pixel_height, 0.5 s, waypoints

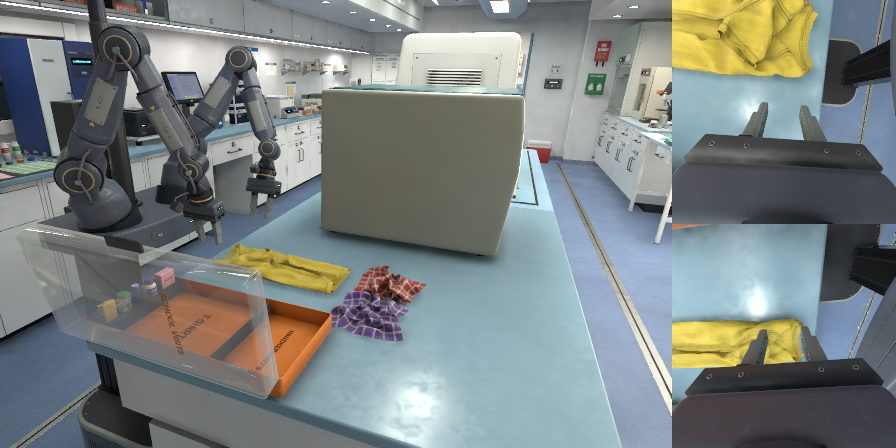R -359 465 1134, 6 99 16, -92 0 38, 47. L -253 467 1360, -14 93 -34, -92 0 38, 45. Base. Camera 579, 1 34 94, 100 -2 0

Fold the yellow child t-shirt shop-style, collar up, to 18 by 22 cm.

R216250054500500500503 L240235055501500500505 B500500500
